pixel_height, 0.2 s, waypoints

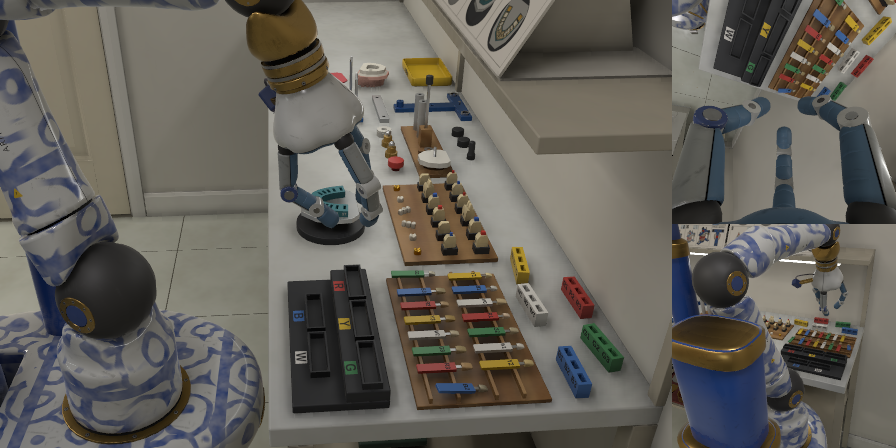R 19 373 653, 34 94 2, 94 -34 7, 34, tips 0 -25 146, 22 13 147, -21 13 147. Base. Camera 596, 0 52 86, 100 0 0

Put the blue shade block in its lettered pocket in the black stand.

R351223202500500500501t500500500i500500500m500500500 B500500500
